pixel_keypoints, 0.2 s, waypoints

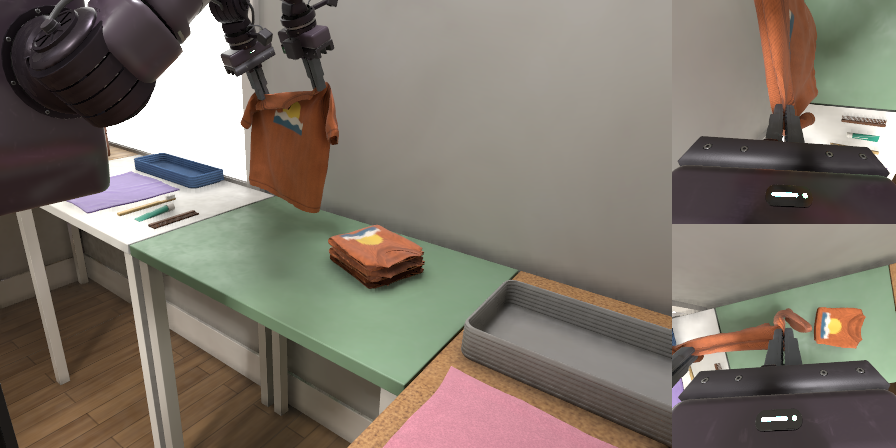R -38 -299 1042, 25 73 64, 69 32 -65, 2. L -175 -311 1157, 24 73 64, -71 58 -39, 3. Base. Camera 482, 2 -93 -38

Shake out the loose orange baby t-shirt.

R472215514487293514492294518 L415242515431314518437308515 B500500500
